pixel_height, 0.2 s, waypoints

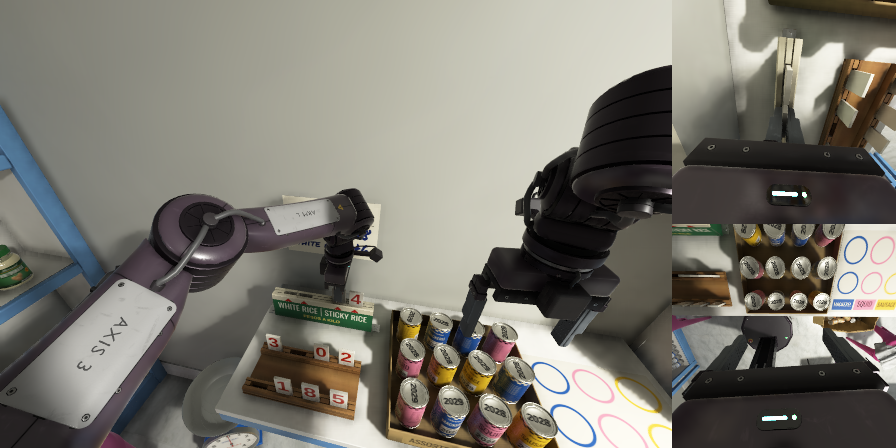R 240 306 223, 0 100 0, 99 0 -12, 110. L 7 516 482, 0 100 0, -21 0 -98, 5. Base. Camera 623, 0 52 85, 100 0 0

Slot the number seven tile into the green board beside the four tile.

R513329317500500500500 L338295107500500500531
